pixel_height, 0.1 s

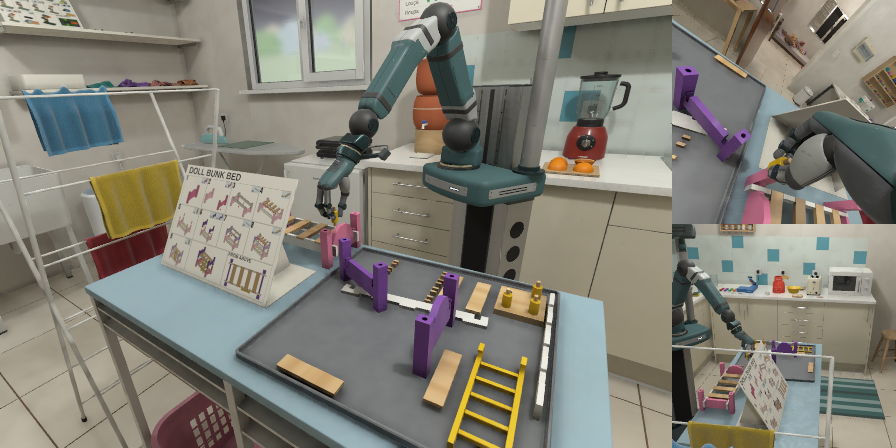R -15 301 825, 0 100 1, -79 0 -61, 10, tips 15 33 124, 21 57 125, 4 59 125. Base. Camera 462, -2 37 93, 100 4 0

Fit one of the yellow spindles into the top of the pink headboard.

R325211161501504501490t500508498i500497499m500495498 B500500500
